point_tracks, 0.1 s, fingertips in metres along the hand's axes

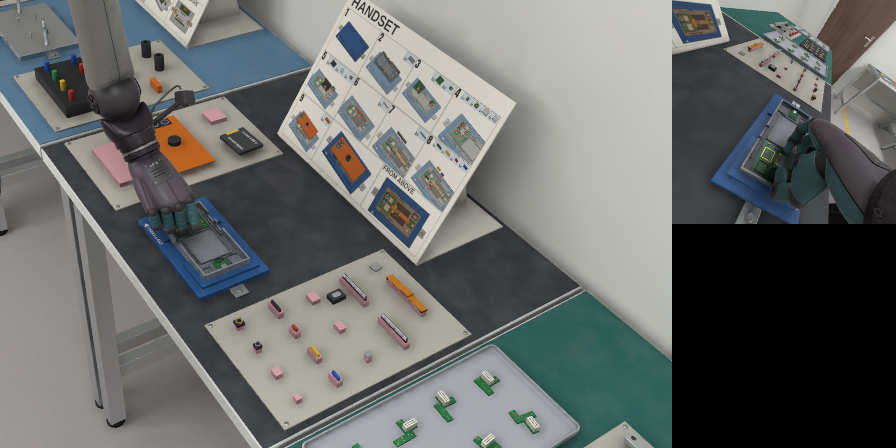R -248 5 1458, 5 70 71, 59 55 -59, 12, tips 17 26 107, 18 64 107, 6 43 70, -10 41 63, -22 40 57. Base. Camera 979, 7 -76 -64
0: (168.4, 170.9, 1.373)
1: (177.0, 220.5, 1.468)
2: (186.9, 231.6, 1.449)
3 thumb: (0.017, 0.026, 0.107)
4 index: (0.018, 0.064, 0.107)
5 middle: (0.006, 0.043, 0.070)
6 ring: (-0.010, 0.041, 0.063)
7 little: (-0.022, 0.040, 0.057)
base: (0.000, 0.000, 0.000)

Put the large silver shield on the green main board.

0: (168.5, 170.5, 1.373)
1: (176.8, 219.9, 1.468)
2: (187.2, 231.7, 1.448)
3 thumb: (0.016, 0.024, 0.106)
4 index: (0.018, 0.065, 0.107)
7 little: (-0.021, 0.040, 0.057)
